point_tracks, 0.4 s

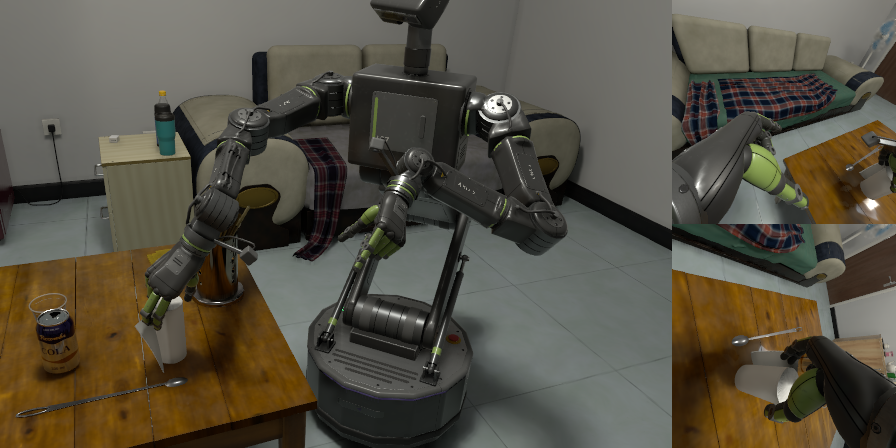R -319 165 1103, -28 68 67, -54 47 -70, 72, tips 15 3 125, 23 90 125, 6 91 125, -10 40 66, -22 39 60. L 27 51 1065, -73 66 14, -21 -42 88, 72, tips 15 12 123, 15 -106 124, 6 -44 75, -10 -40 66, -21 -39 60. Camera 1323, 5 -90 -43
0: (176.7, 269.1, 1.022)
1: (188.1, 294.8, 1.135)
2: (152.8, 321.9, 1.070)
3: (0.015, 0.003, 0.125)
4: (0.023, 0.090, 0.125)
5: (0.006, 0.091, 0.125)
6: (-0.010, 0.040, 0.066)
7: (-0.022, 0.039, 0.060)
10: (397.4, 207.4, 1.048)
11: (344.0, 239.1, 1.106)
12: (355.6, 262.1, 1.025)
13: (0.015, 0.012, 0.123)
14: (0.015, -0.106, 0.124)
15: (0.006, -0.044, 0.075)
16: (-0.010, -0.040, 0.066)
17: (-0.021, -0.039, 0.060)

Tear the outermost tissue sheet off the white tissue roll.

0: (174.5, 272.5, 1.029)
1: (185.9, 297.7, 1.142)
2: (150.8, 324.7, 1.078)
3: (0.015, 0.003, 0.124)
7: (-0.021, 0.039, 0.060)
10: (397.4, 207.4, 1.048)
11: (344.0, 239.3, 1.105)
12: (355.6, 262.1, 1.025)
14: (0.016, -0.106, 0.124)
15: (0.006, -0.043, 0.075)
